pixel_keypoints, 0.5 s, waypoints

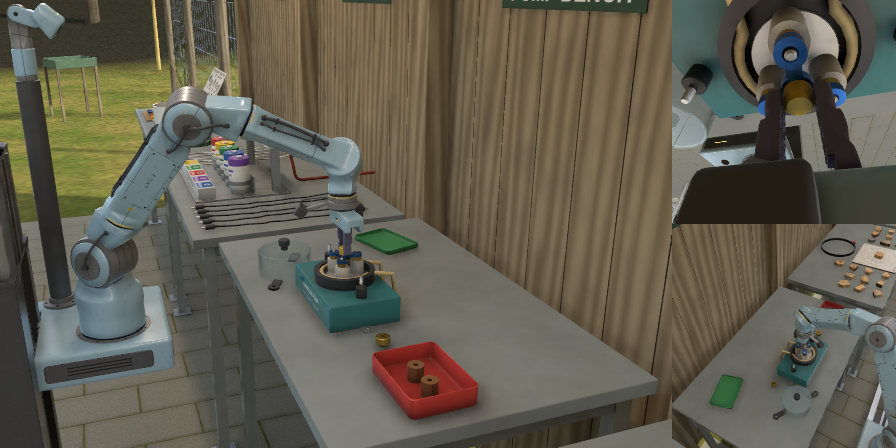R 16 47 1528, 1 95 32, 32 29 -90, 21. Base. Camera 671, -1 -95 -32

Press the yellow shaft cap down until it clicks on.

R504441497502514499509525495 B500499500
